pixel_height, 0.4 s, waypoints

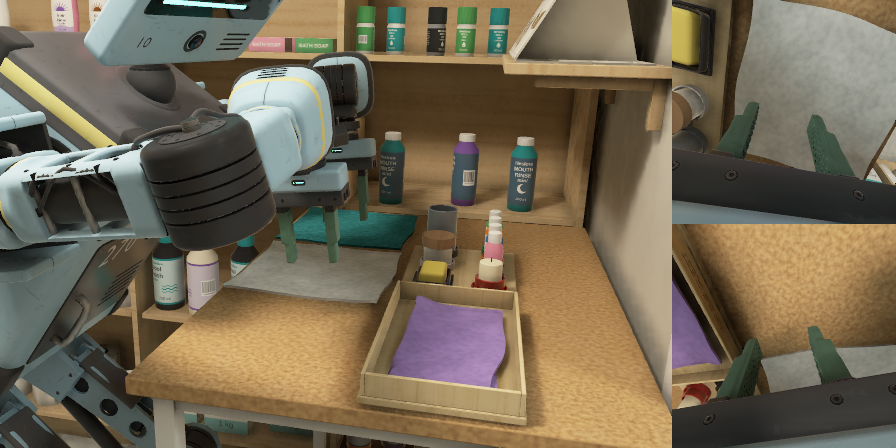R -27 291 874, 12 99 4, -97 10 23, 49. L 20 289 1077, 10 99 -12, -97 12 22, 51. Base. Camera 397, 0 27 96, 100 -2 0

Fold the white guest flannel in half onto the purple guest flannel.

R302251070503500512505 L334216072503501513503
